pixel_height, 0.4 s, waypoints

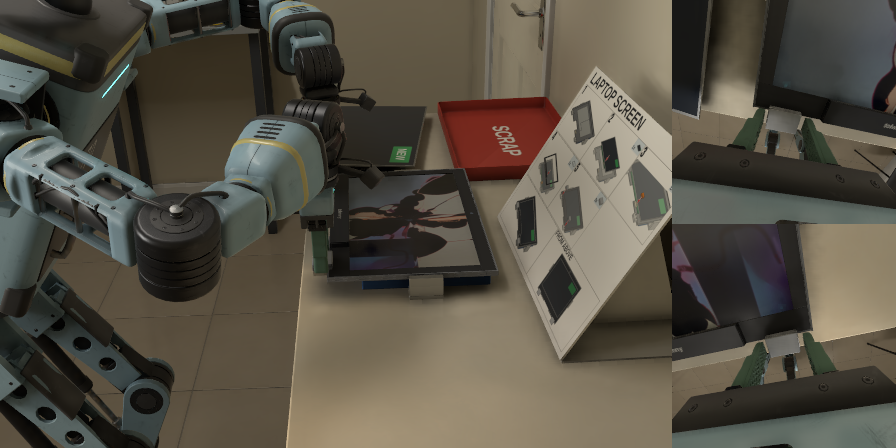R -54 603 1093, 0 100 0, -1 0 -100, 52. L -51 604 1393, 1 100 0, 0 0 -100, 52. Base. Camera 657, -2 45 89, 100 5 0

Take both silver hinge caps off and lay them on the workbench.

R321254055500500500451 L325175054500500500453 B500500500
